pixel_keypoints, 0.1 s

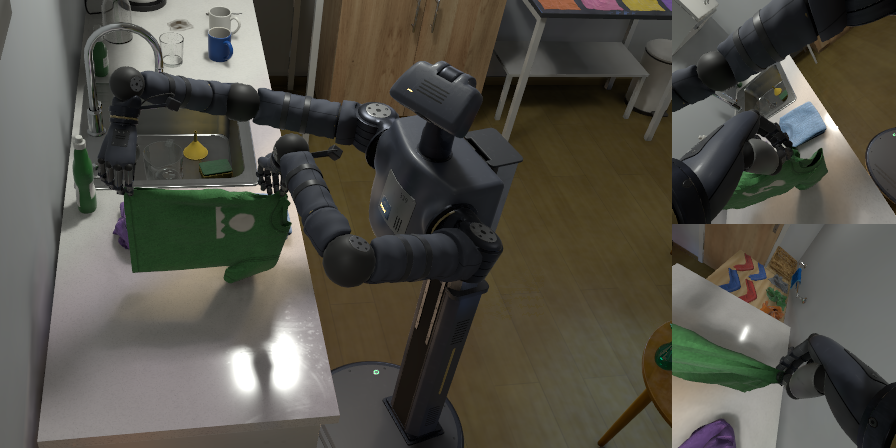R -453 -83 1724, -11 74 66, -3 66 -75, 0, tips 16 47 121, 21 60 126, 4 56 125, -12 51 122, -27 53 110. L -125 -75 1812, -11 74 66, 26 67 -70, 0, tips 17 -46 122, 22 -59 126, 5 -55 125, -12 -50 122, -28 -52 109. Base. Camera 1434, 11 -74 -66

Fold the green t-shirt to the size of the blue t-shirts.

R290376500t506534478i499473488m501489495r500500500l500500500 L449388500t505465477i497527487m499511494r500500500l500500500 B500500500
